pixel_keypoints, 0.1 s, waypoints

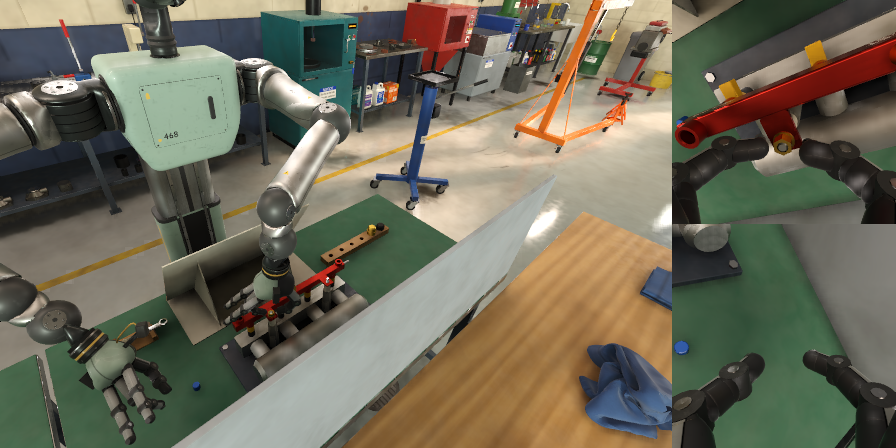R -347 337 665, 68 69 25, 24 11 -96, 30, tips 0 -25 144, 23 102 129, 0 23 146, -23 101 131. L -159 220 830, -17 80 58, 96 0 28, 21, tips 0 20 129, 23 -103 129, 0 -19 130, -23 -103 129. Base. Camera 833, 5 -79 -61

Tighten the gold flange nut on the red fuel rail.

R273700499328740504321766495t500499500i500500500m500500500r500503497 L436577508442624513428640485t500499499i500500500m500500500r500500500 B500500500
